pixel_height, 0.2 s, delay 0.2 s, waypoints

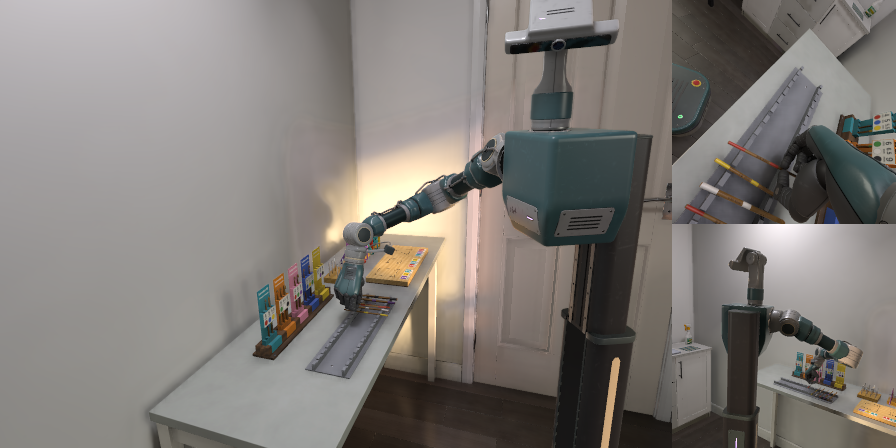R 32 573 1147, 6 95 30, -39 30 -87, 0, tips 17 36 106, 19 52 108, 6 44 70, -10 40 63, -21 40 56. Base. Camera 625, -1 26 97, 100 5 0

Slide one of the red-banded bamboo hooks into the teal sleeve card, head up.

R337294107506484550501t500502499i500498499m500500500r501500501l501500500 B501501500
